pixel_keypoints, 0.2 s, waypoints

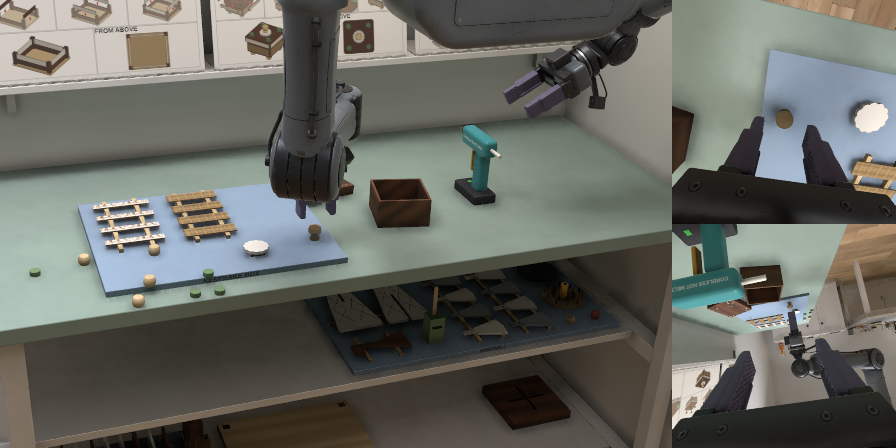R 345 -227 1882, -84 55 -6, 34 43 -83, 70. L -36 -29 1801, -3 89 45, -94 13 -33, 45. Base. Camera 1630, 4 -90 -44

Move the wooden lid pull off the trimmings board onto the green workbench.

R736266500 L481383501 B500500500
